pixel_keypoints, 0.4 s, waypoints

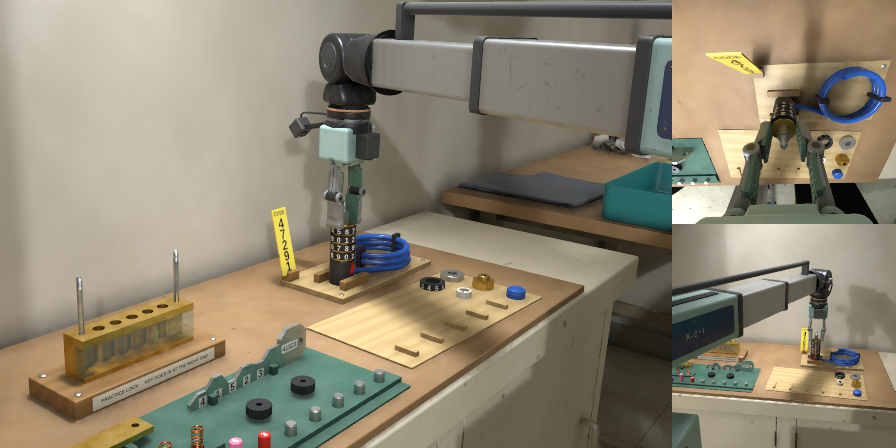R 12 -13 1166, -4 96 27, 61 -19 77, 31. Base. Camera 412, 4 -96 -27

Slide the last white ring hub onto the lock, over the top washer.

R515362496497488491523477501 B501500500
